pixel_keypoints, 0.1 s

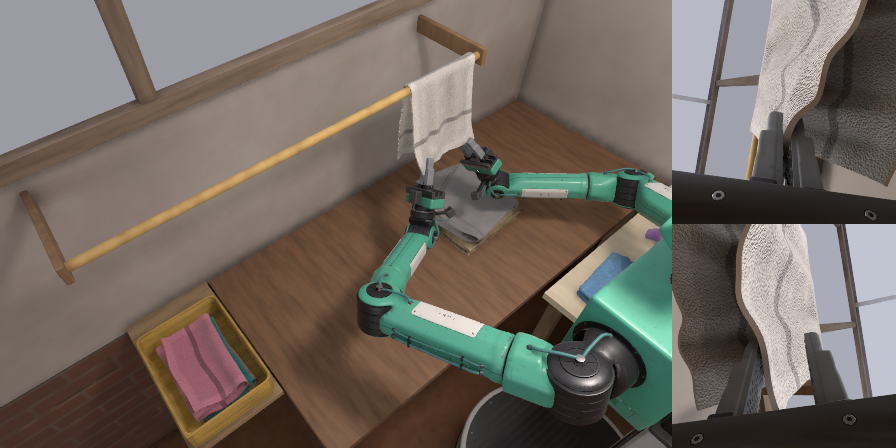R 374 -237 1393, -63 -55 -55, 52 23 -82, 32. L 253 -169 1319, 6 -97 -23, -51 -23 83, 3. Base. Camera 1258, -4 -65 -76

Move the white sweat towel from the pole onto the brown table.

R646412498622373496633375501 L586470500589406497592407503 B500500500
